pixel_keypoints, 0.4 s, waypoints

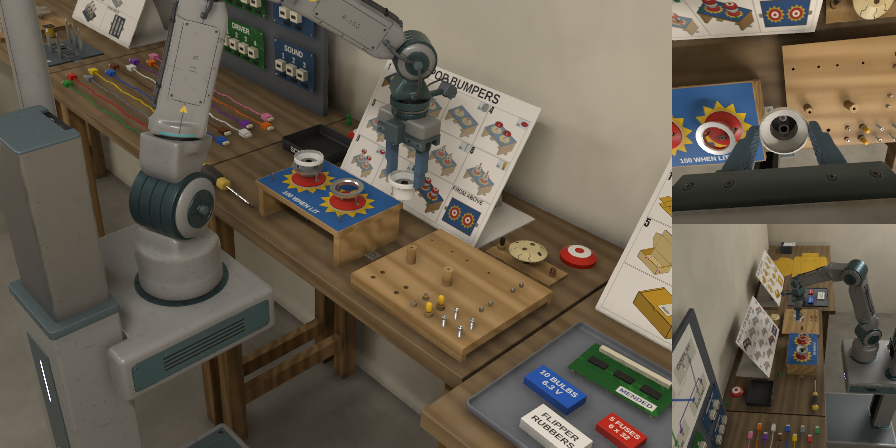R 126 -90 1400, -1 85 53, 65 41 -64, 58. Base. Camera 821, 1 -85 -53

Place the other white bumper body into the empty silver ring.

R526315533511394530536414533 B500500500
